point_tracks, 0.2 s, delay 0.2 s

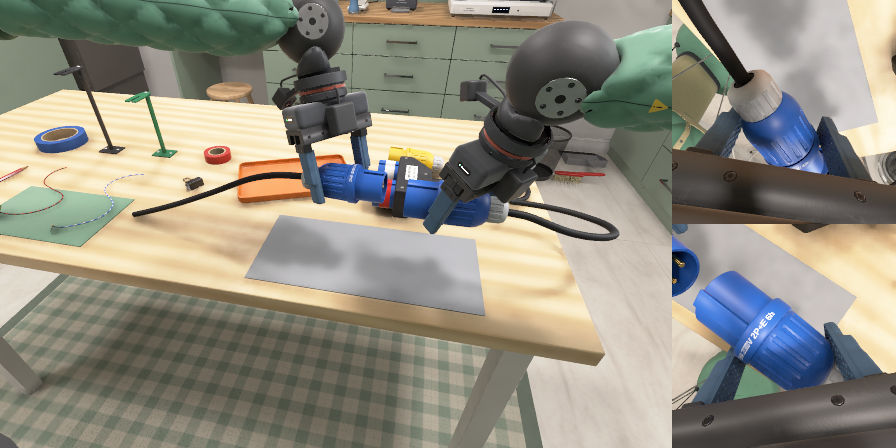R 163 -16 503, -19 57 80, 84 -33 43, 78. L 8 -55 536, 20 92 35, 82 -35 45, 71. Camera 1220, 0 -79 -61
0: (504.2, 146.0, 0.407)
1: (429.0, 223.3, 0.482)
2: (480.0, 200.6, 0.524)
10: (323.2, 99.3, 0.494)
11: (365.2, 176.0, 0.556)
12: (313.7, 195.0, 0.515)

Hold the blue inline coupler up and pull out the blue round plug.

0: (468.2, 191.0, 0.450)
1: (414.3, 250.4, 0.533)
2: (444.7, 235.7, 0.559)
10: (312.6, 61.6, 0.469)
11: (348.9, 149.2, 0.524)
12: (313.0, 160.6, 0.497)
